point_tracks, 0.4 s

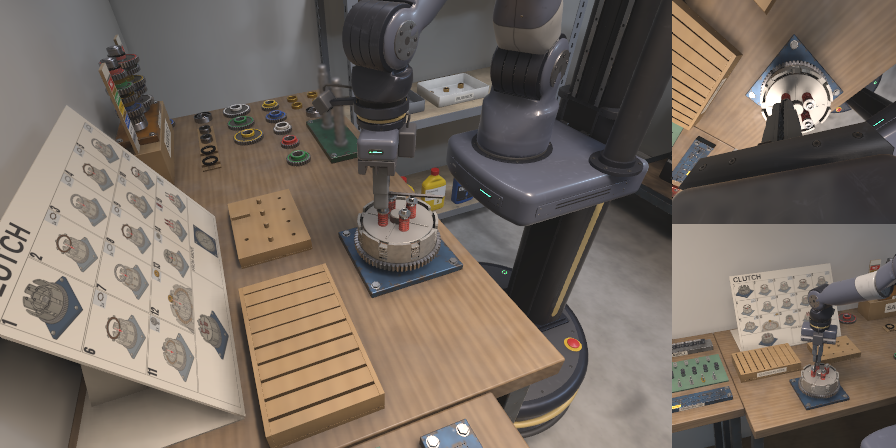R 68 -38 587, 8 78 62, 21 -62 76, 4. Base. Camera 1344, -8 -78 -63
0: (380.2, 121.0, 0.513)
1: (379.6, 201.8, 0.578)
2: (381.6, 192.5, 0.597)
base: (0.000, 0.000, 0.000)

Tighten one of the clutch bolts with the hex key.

0: (379.7, 122.1, 0.516)
1: (376.1, 200.9, 0.585)
2: (384.3, 194.6, 0.596)
